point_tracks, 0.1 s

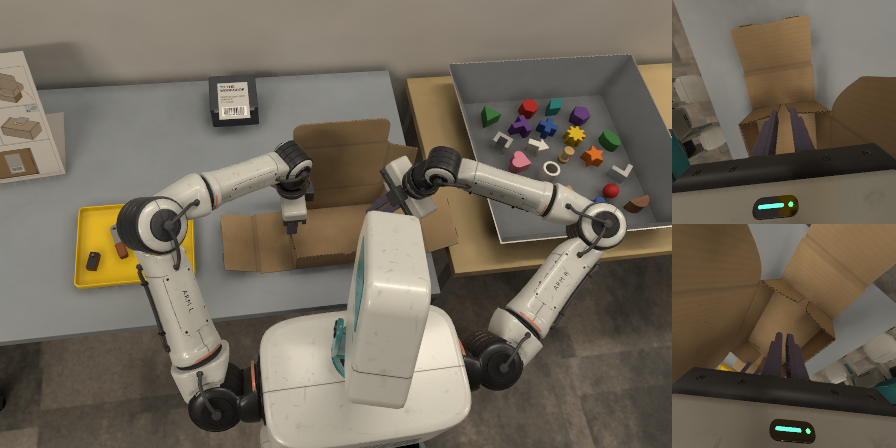R 87 -24 1298, -44 32 84, 50 86 -7, 8. L -102 -2 1306, -8 45 89, -15 -89 43, 22. Base. Camera 1250, 8 -46 -89
0: (402.0, 192.6, 1.197)
1: (370.4, 206.9, 1.299)
2: (376.6, 217.4, 1.297)
10: (290.3, 196.5, 1.199)
11: (288.9, 214.1, 1.315)
12: (291.0, 230.6, 1.297)
base: (0.000, 0.000, 0.000)

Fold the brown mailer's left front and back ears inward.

0: (423.1, 191.5, 1.200)
1: (389.2, 204.6, 1.302)
2: (398.0, 213.6, 1.305)
10: (289.7, 197.6, 1.209)
11: (288.3, 214.9, 1.325)
12: (290.5, 232.0, 1.306)
